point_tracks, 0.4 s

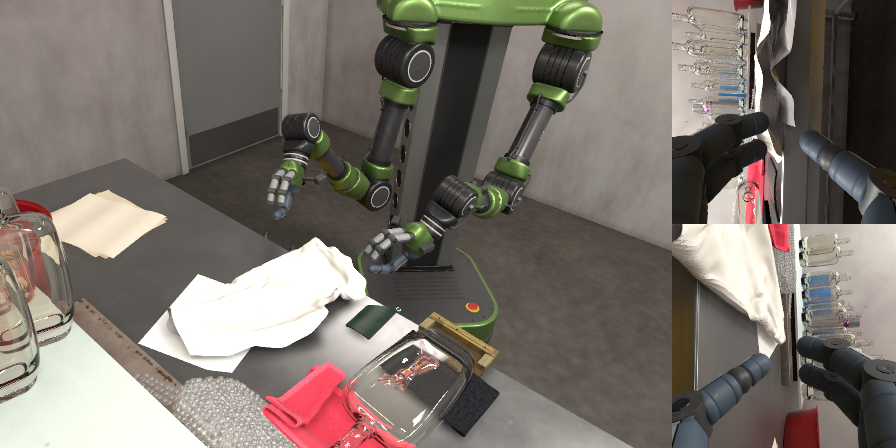R -129 -37 1066, -19 64 -75, 3 -76 -65, 20, tips 0 -19 146, 12 18 147, -12 18 147. L 80 79 1038, -85 38 -37, 8 78 62, 23, tips 0 21 145, 12 -19 146, -12 -20 146. Camera 1403, 7 -83 -55
0: (290.4, 175.1, 1.156)
1: (276.6, 213.0, 1.079)
2: (275.6, 198.8, 1.053)
3: (0.000, -0.019, 0.146)
4: (0.012, 0.018, 0.147)
5: (-0.012, 0.018, 0.147)
10: (417.0, 238.1, 1.082)
11: (372.9, 267.3, 1.052)
12: (372.4, 252.6, 1.025)
13: (0.000, 0.021, 0.145)
14: (0.012, -0.019, 0.146)
15: (-0.012, -0.020, 0.146)

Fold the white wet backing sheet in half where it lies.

0: (317.4, 185.0, 1.183)
1: (304.3, 222.2, 1.107)
2: (306.8, 209.2, 1.080)
4: (0.012, 0.017, 0.146)
10: (416.9, 238.2, 1.083)
11: (372.9, 267.5, 1.052)
12: (372.3, 252.5, 1.025)
14: (0.012, -0.020, 0.146)
